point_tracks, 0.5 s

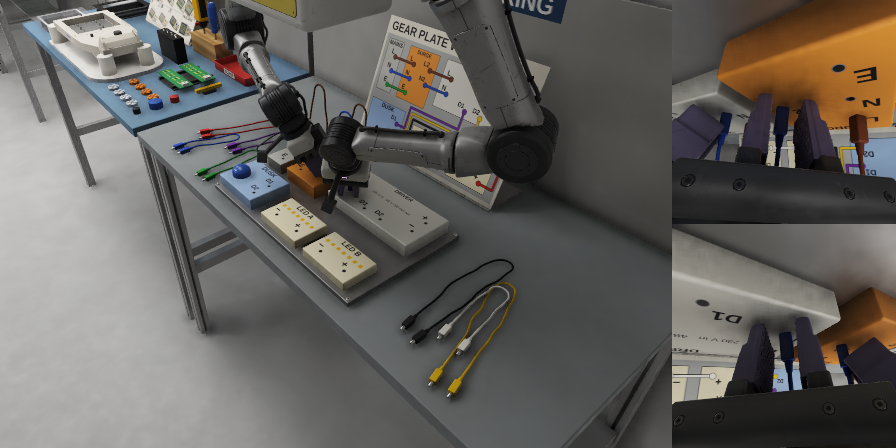R 29 -81 1152, 10 43 90, -98 -11 16, 23. L -36 -134 1214, 48 70 54, 1 -62 79, 23. Base. Camera 714, -1 -79 -62
0: (343.7, 156.1, 1.044)
1: (357.8, 187.0, 1.148)
2: (338.5, 185.1, 1.155)
10: (292.4, 123.8, 1.149)
11: (319.9, 160.3, 1.231)
12: (319.2, 170.1, 1.197)
base: (0.000, 0.000, 0.000)

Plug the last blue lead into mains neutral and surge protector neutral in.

0: (341.0, 155.1, 1.012)
1: (357.1, 187.1, 1.116)
2: (334.6, 184.8, 1.123)
10: (279.3, 116.3, 1.138)
11: (307.6, 153.0, 1.222)
12: (306.4, 164.2, 1.184)
